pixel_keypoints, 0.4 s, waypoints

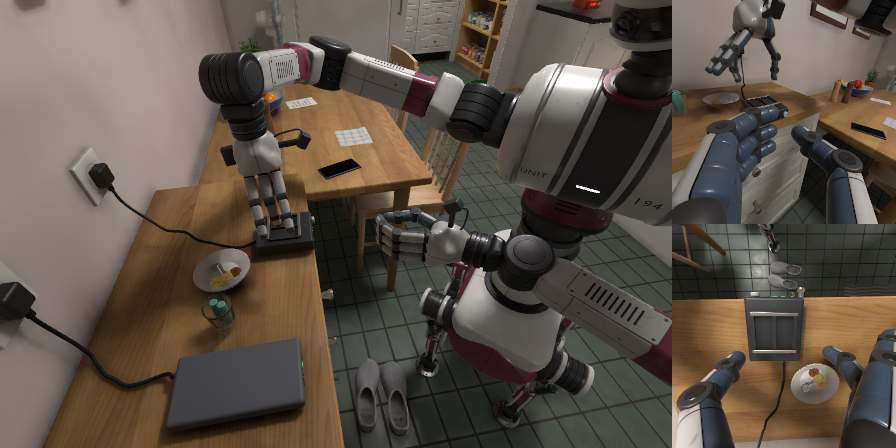R -122 -42 629, 14 75 65, 22 62 -76, 90, tips 0 -55 145, 23 102 130, 0 53 147, -23 102 129. L 97 0 607, -85 -26 45, 51 -59 62, 15, tips 0 18 145, 23 -15 146, 0 -15 146, -23 -16 147. Camera 502, -4 -74 -67

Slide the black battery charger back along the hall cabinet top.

R423404554445453550445506553t500500500i500502498m500500500r500500500 L613526500553491500546507500t500500500i500500500m500500500r500500500
